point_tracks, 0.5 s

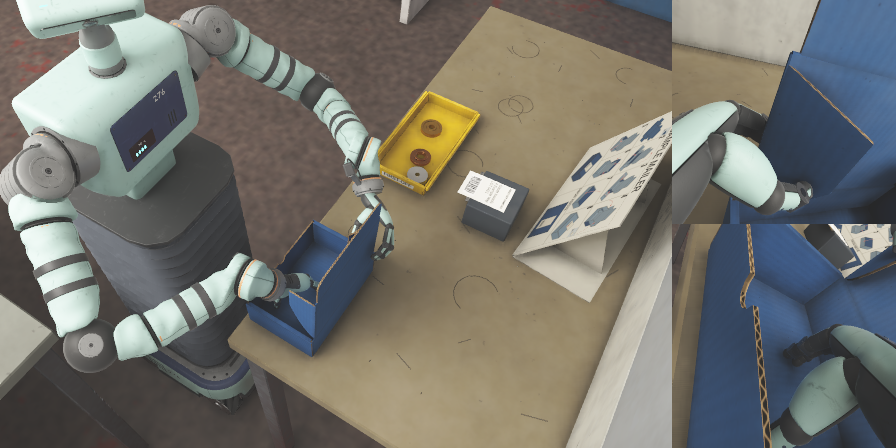R -80 161 1283, 3 56 83, 94 -29 17, 81, tips 13 -11 103, 18 88 105, 3 90 105. L 57 51 1204, -47 88 -2, -88 -46 12, 35, tips 12 -18 103, 17 -64 105, 4 -68 105. Base. Camera 2063, 0 -56 -83
0: (293.5, 269.7, 1.183)
1: (276.1, 304.3, 1.274)
2: (320.1, 289.8, 1.291)
3: (0.013, -0.011, 0.103)
4: (0.018, 0.088, 0.105)
5: (0.003, 0.090, 0.105)
10: (390.5, 196.2, 1.207)
11: (351.2, 241.6, 1.207)
12: (375.1, 254.3, 1.201)
13: (0.012, -0.018, 0.103)
14: (0.017, -0.064, 0.105)
15: (0.004, -0.068, 0.105)
base: (0.000, 0.000, 0.000)

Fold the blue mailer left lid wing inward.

0: (294.7, 272.6, 1.193)
1: (276.2, 306.4, 1.283)
2: (320.0, 292.5, 1.301)
3: (0.017, -0.007, 0.104)
4: (0.018, 0.089, 0.104)
5: (0.003, 0.092, 0.106)
10: (391.3, 200.7, 1.200)
11: (354.0, 247.6, 1.200)
12: (373.7, 258.0, 1.195)
13: (0.013, -0.023, 0.103)
14: (0.017, -0.059, 0.105)
15: (0.004, -0.063, 0.105)
